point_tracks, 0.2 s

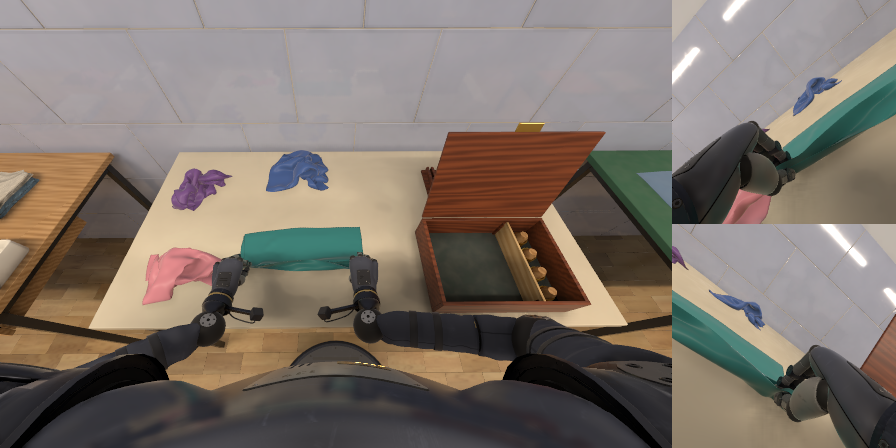R 56 124 725, -1 1 100, -1 -100 1, 0, tips 14 38 124, 21 48 125, 3 49 124, -13 47 122, -28 49 109. L -272 129 721, -1 2 100, 2 100 -2, 0, tips 15 -37 125, 22 -52 126, 2 -51 126, -13 -48 122, -27 -49 109. Base. Head 0 57. Camera 707, 0 -54 -84
0: (357.6, 270.9, 0.605)
1: (353.5, 266.8, 0.725)
2: (353.4, 260.3, 0.725)
3: (0.014, 0.038, 0.124)
4: (0.021, 0.048, 0.125)
5: (0.003, 0.049, 0.124)
6: (-0.013, 0.047, 0.122)
7: (-0.028, 0.049, 0.109)
10: (227.8, 273.1, 0.601)
11: (245.4, 268.7, 0.721)
12: (245.3, 262.1, 0.721)
13: (0.015, -0.037, 0.125)
14: (0.022, -0.052, 0.126)
15: (0.002, -0.051, 0.126)
16: (-0.013, -0.048, 0.122)
17: (-0.027, -0.049, 0.109)
base: (0.000, 0.000, 0.000)
head: (-0.001, 0.999)

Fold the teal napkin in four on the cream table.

0: (357.7, 270.8, 0.605)
1: (353.5, 266.8, 0.725)
2: (353.4, 260.2, 0.725)
3: (0.016, 0.045, 0.122)
4: (0.021, 0.051, 0.125)
5: (0.004, 0.053, 0.125)
6: (-0.013, 0.054, 0.122)
7: (-0.028, 0.055, 0.109)
10: (227.8, 273.0, 0.601)
11: (245.4, 268.6, 0.721)
12: (245.3, 262.0, 0.722)
13: (0.016, -0.046, 0.122)
14: (0.021, -0.052, 0.125)
15: (0.004, -0.053, 0.124)
16: (-0.013, -0.054, 0.122)
17: (-0.028, -0.056, 0.109)
